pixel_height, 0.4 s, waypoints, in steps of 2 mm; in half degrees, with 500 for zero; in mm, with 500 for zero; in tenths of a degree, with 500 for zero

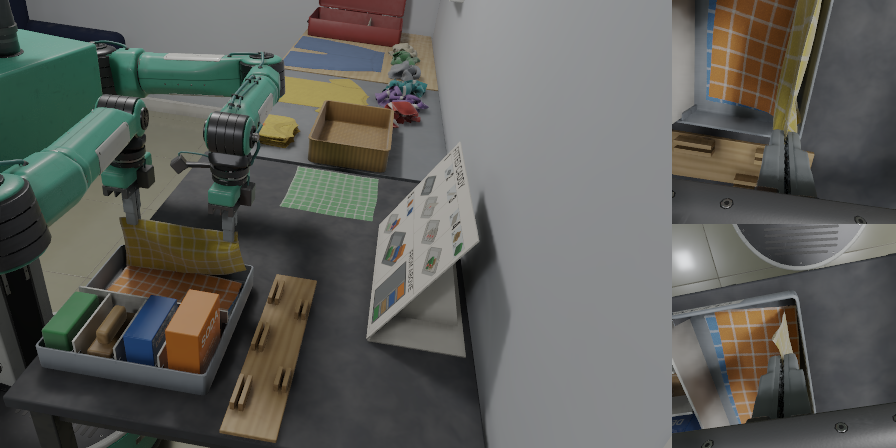R -340 582 877, 1 100 -2, 13 2 99, 2. L -147 582 848, 0 100 -1, 13 1 99, 2. Base. Camera 1523, 6 53 84, 99 -11 0

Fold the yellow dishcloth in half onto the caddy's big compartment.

R130228461492500501498 L226245462492500501498 B500500500
